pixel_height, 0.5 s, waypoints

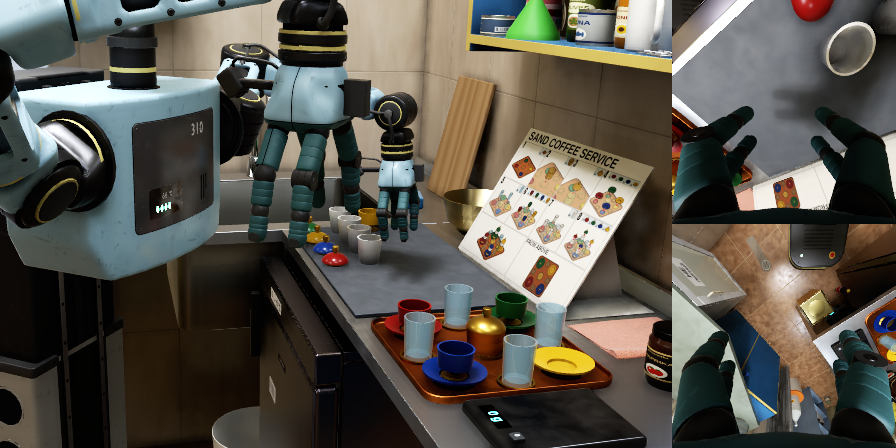R -19 191 732, 0 100 0, 37 0 93, 112, tips 19 -66 131, 19 66 131, -19 66 131, -19 -66 131. L 132 420 1503, 8 100 -3, 30 1 95, 63, tips 19 40 131, 19 -39 131, -19 -40 131, -19 40 131. Base. Camera 526, 1 27 96, 100 -3 0

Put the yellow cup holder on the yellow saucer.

R308211334t500500500i500500500m500500500r500500500 L379201104500474496501t500501500i500500500m500499500r500501500 B500500500
